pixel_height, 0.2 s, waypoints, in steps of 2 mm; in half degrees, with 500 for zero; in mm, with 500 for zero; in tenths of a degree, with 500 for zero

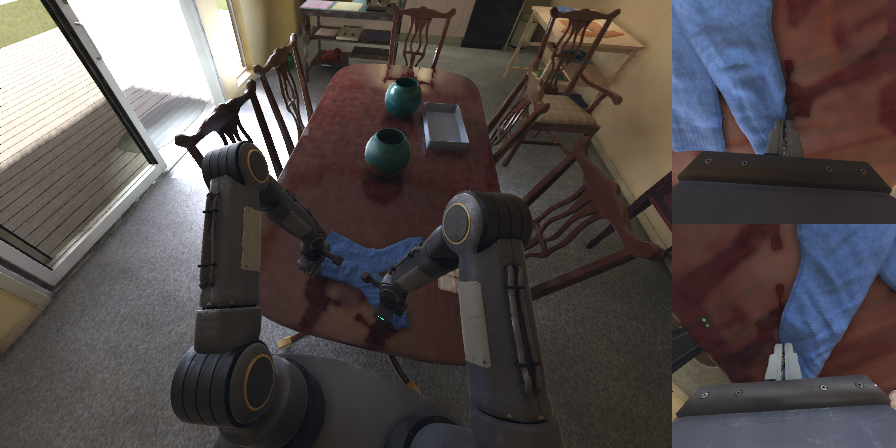R 154 833 313, 2 100 3, 56 -4 83, 2. L -65 833 464, 2 100 3, -56 4 -82, 2. Base. Camera 1577, 0 78 63, 100 0 0

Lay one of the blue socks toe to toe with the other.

R385312373499500500502 L316269373499500500498 B500500500
